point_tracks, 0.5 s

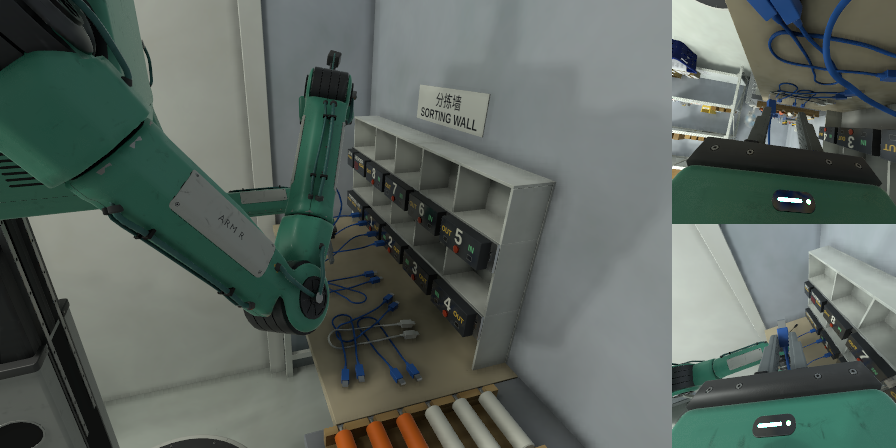R -28 -237 855, -7 1 100, 100 -2 7, 15. L -36 99 992, 23 85 -48, 96 -10 26, 38. Base. Camera 605, 1 -91 -42
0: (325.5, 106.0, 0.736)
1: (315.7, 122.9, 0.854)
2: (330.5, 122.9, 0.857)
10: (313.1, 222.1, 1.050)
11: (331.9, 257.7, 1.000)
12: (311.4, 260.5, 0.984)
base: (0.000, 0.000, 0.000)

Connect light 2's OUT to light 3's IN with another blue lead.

0: (325.4, 106.1, 0.735)
1: (318.8, 123.0, 0.854)
2: (327.2, 123.0, 0.855)
10: (313.1, 222.1, 1.050)
11: (331.9, 257.7, 1.000)
12: (311.4, 260.5, 0.985)
